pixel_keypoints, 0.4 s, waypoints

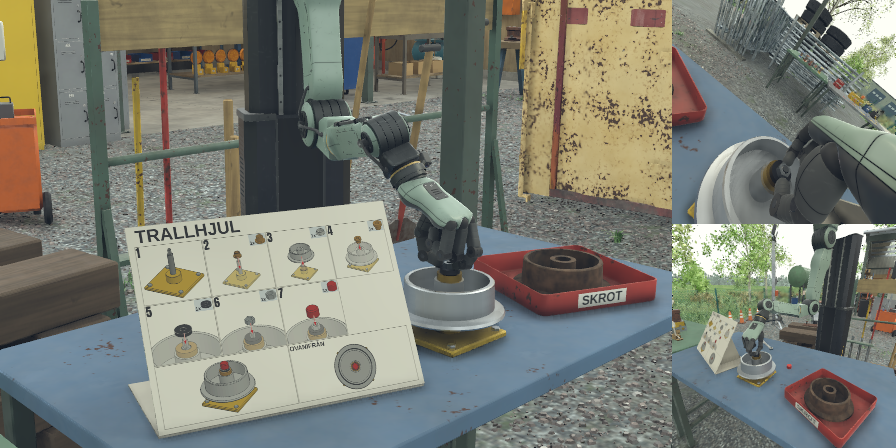R 195 80 1628, 2 97 23, 73 14 -67, 10, tips 21 35 130, 24 74 130, 8 54 76, -13 52 68. Base. Camera 614, 0 -97 -25

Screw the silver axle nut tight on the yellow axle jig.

R611467502607564500614568502t503512494i502490495m500499500r500500500 B500500500
